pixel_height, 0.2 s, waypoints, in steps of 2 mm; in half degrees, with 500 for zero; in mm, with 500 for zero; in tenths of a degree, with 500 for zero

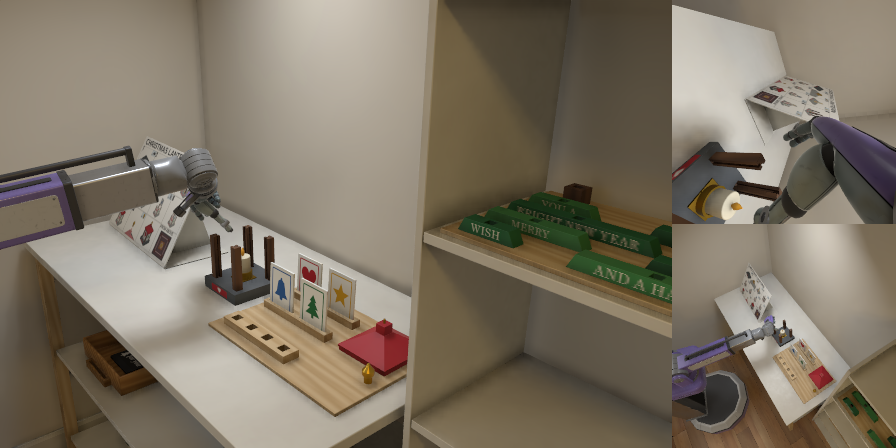R -284 517 1400, 41 83 39, -67 -2 74, 93, tips 15 -7 122, 24 102 119, 6 102 123, -9 32 78, -18 32 70. Base. Camera 1494, 0 35 94, 100 -1 0

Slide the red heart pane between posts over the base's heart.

R221219491497515504484t500510500i500491503m500490500r500499499l500500500 B500500500
